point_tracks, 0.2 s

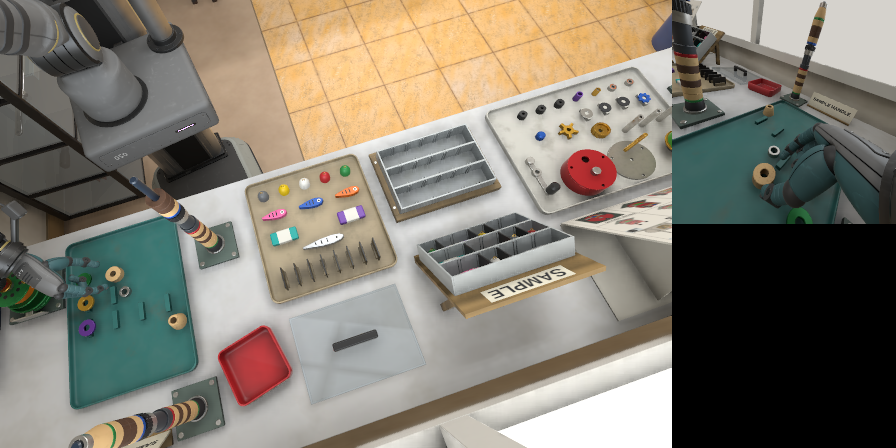R -451 98 656, 47 5 88, 53 78 -33, 24, tips 13 14 104, 13 65 106, 5 36 62. Base. Camera 1419, -6 -35 -93
0: (14.7, 281.1, 0.551)
1: (92.8, 265.4, 0.663)
2: (99.9, 284.8, 0.649)
3: (0.013, 0.014, 0.104)
4: (0.013, 0.065, 0.106)
5: (0.005, 0.036, 0.062)
base: (0.000, 0.000, 0.000)

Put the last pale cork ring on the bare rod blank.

0: (30.1, 279.0, 0.567)
1: (103.7, 263.9, 0.680)
2: (111.0, 283.1, 0.665)
3: (0.013, 0.013, 0.104)
